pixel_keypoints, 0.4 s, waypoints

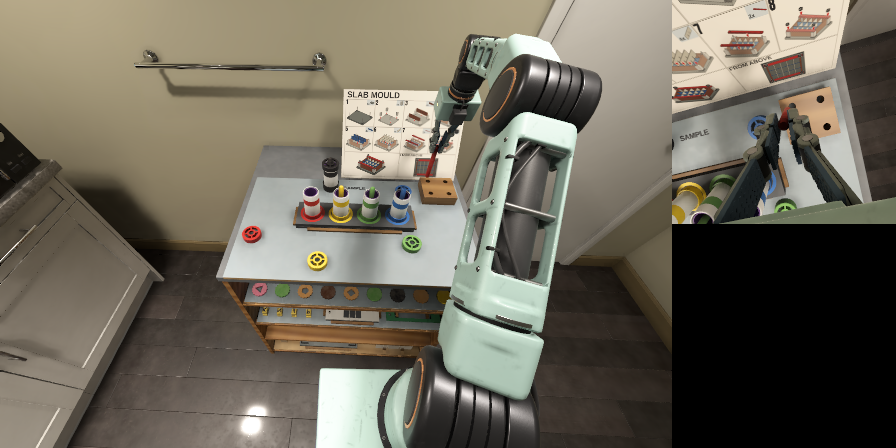R 311 -240 836, 1 46 89, 100 4 -3, 13. Base. Camera 686, 0 -64 -77

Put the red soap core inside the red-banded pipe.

R575316397560371410569371411 B500500500
